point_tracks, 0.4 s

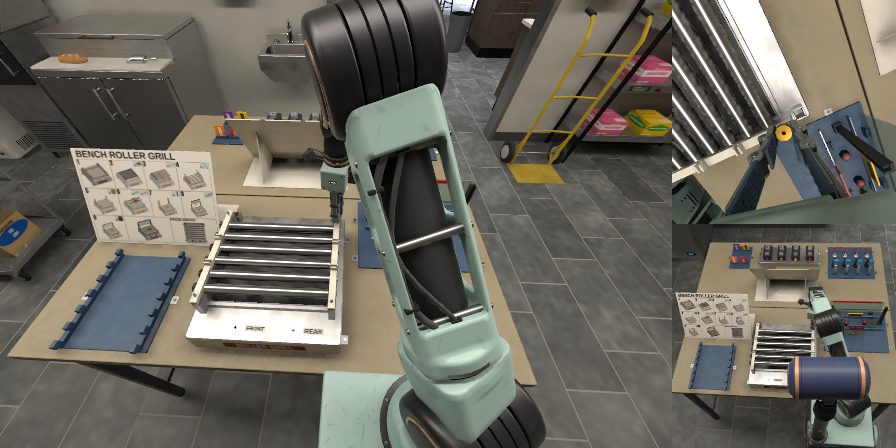R 3 -32 763, 0 65 76, 24 -74 63, 23. Base. Head 3 50. Camera 715, 0 -65 -76
0: (336.3, 179.1, 0.671)
1: (334.4, 217.1, 0.749)
2: (337.9, 206.3, 0.776)
base: (0.000, 0.000, 0.000)
head: (0.052, 0.869)

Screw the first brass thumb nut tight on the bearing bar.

0: (335.9, 179.0, 0.671)
1: (333.4, 219.0, 0.744)
2: (338.2, 204.4, 0.781)
